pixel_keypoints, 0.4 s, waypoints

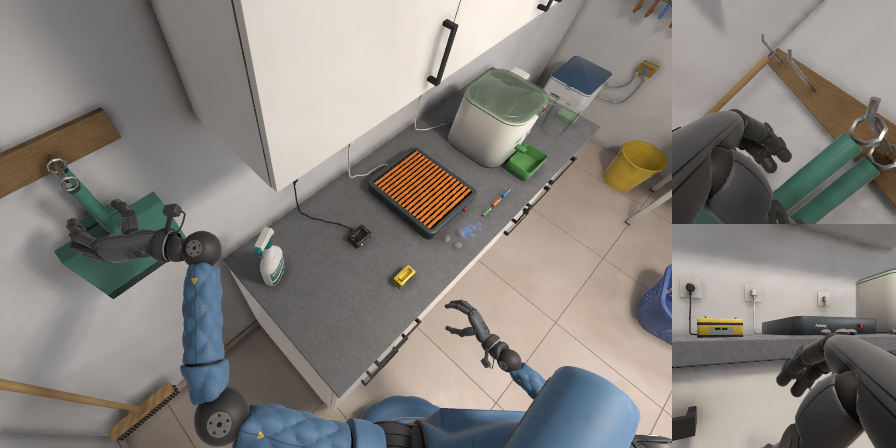R 401 329 1257, -74 -2 67, 3 -100 1, 61, tips 16 8 123, 27 85 125, 6 85 125, -16 85 121. L -464 -15 694, -71 -59 39, 71 -57 43, 60, tips 17 -8 124, 27 -85 125, 6 -85 124, -16 -85 121. Camera 1405, 3 -53 -85

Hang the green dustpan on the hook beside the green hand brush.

R646648500612652500612622500t500500500i500500500m500500500r500500500 L314588464304507469260547464t500501500i500500500m500501500r500500500
